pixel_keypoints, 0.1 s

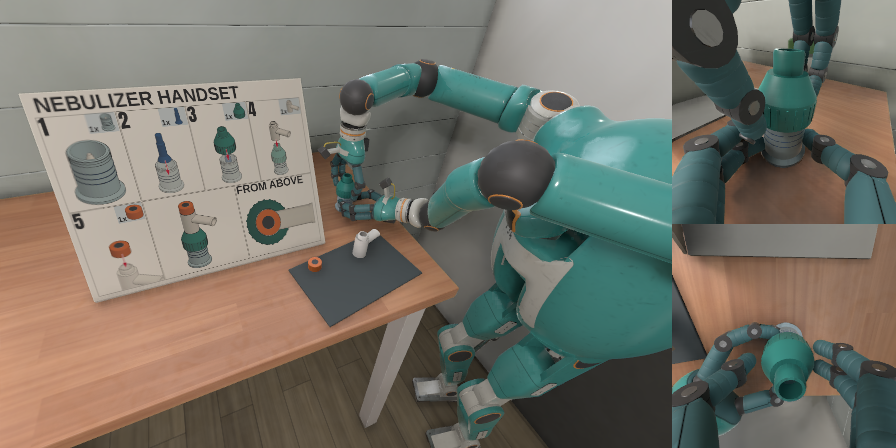R 29 -96 816, -6 74 66, -46 -61 64, 59, tips 0 -38 145, 12 38 146, -12 38 147. L 35 -62 841, -84 -18 51, 52 -53 67, 35, tips 0 26 144, 12 -26 146, -12 -26 146. Base. Camera 520, 7 -76 -65

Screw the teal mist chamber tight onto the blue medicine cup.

R515383500524454511497435489t500500500i500500500m500500500 L552475500515459494508470506t500469487i500527490m500526491 B500500500
